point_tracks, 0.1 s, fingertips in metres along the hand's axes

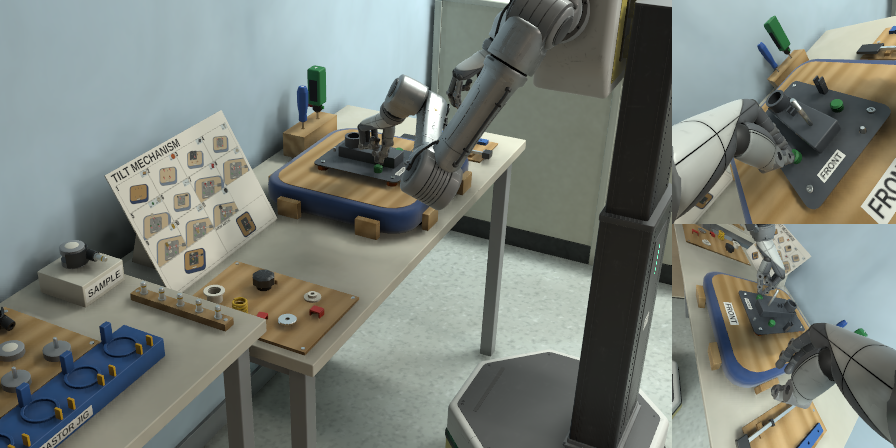R 353 -318 2548, 0 88 48, -98 9 -17, 26, tips 15 29 134, 26 71 135, 6 72 135, -11 43 71. L 106 -165 2399, 1 88 47, 66 35 -66, 0, tips 17 -44 134, 18 -56 136, 7 -47 74, -11 -44 66. Base. Camera 1116, 0 -88 -48
0: (470.3, 61.0, 2.491)
1: (475.4, 103.5, 2.552)
2: (459.0, 104.7, 2.544)
3 thumb: (0.015, 0.029, 0.134)
4 index: (0.026, 0.071, 0.135)
5 middle: (0.006, 0.072, 0.135)
6 ring: (-0.011, 0.043, 0.071)
10: (378.0, 112.6, 2.342)
11: (380.0, 158.5, 2.392)
12: (374.5, 156.0, 2.405)
13 thumb: (0.017, -0.044, 0.134)
14 index: (0.018, -0.056, 0.136)
15 middle: (0.007, -0.047, 0.074)
16 ring: (-0.011, -0.044, 0.066)
base: (0.000, 0.000, 0.000)

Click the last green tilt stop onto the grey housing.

3 thumb: (0.015, 0.030, 0.134)
5 middle: (0.006, 0.071, 0.135)
6 ring: (-0.011, 0.043, 0.072)
10: (377.5, 112.5, 2.342)
11: (379.5, 158.4, 2.392)
12: (373.9, 155.9, 2.406)
13 thumb: (0.018, -0.049, 0.134)
14 index: (0.019, -0.051, 0.135)
